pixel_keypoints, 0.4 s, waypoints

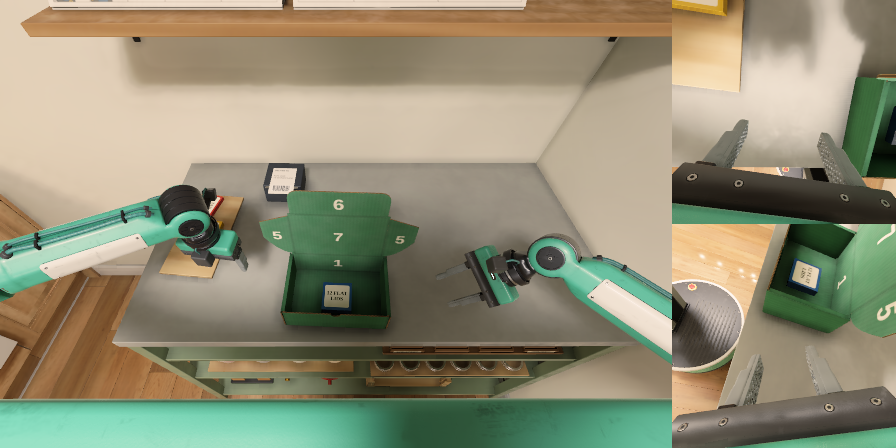R 245 142 659, -65 42 63, -32 -91 28, 50. L -257 91 700, 3 54 84, 99 11 -10, 81. Base. Head 0 52. Camera 1592, 0 -62 -79

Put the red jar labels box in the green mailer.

R665569501 L356466645394508629359499630 B500500500
